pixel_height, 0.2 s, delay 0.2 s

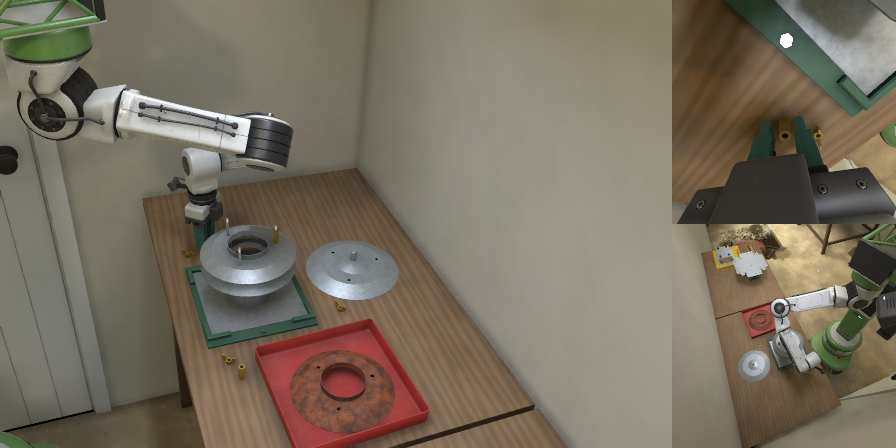R -265 1018 1329, 0 100 0, -32 0 -95, 27. Base. Camera 1044, 4 58 81, 100 -6 0

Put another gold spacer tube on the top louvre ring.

R204240022500500500482
